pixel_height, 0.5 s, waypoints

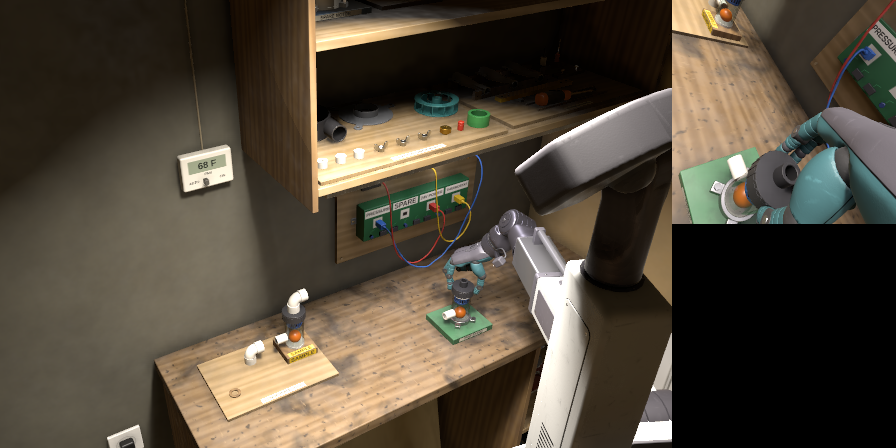R 327 1033 1362, 1 100 -1, -90 1 44, 50, tips 14 12 122, 24 78 123, 6 77 123, -8 29 69, -16 30 60. Base. Camera 1160, 0 53 85, 100 0 0

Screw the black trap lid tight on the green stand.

R461285127502626500485t503512498i500494500m501493499r500499495l500501497 B500500500
